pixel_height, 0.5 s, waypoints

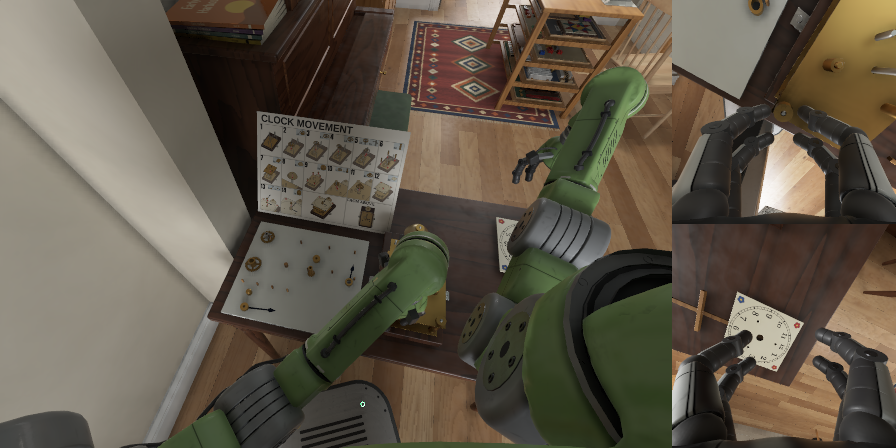R 485 546 474, 0 100 0, -21 0 98, 69, tips 18 -43 146, 18 43 147, -18 43 147, -18 -43 147. L 121 635 195, 0 100 0, 95 0 31, 29, tips 18 22 147, 18 -23 147, -18 -19 146, -18 19 146. Base. Camera 750, 0 82 57, 100 0 0

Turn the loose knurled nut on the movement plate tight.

R533190204500500500501i500500500m500500500r500500500 L396308116500371501499t500500500i500501500m500498500r500502500 B500500500
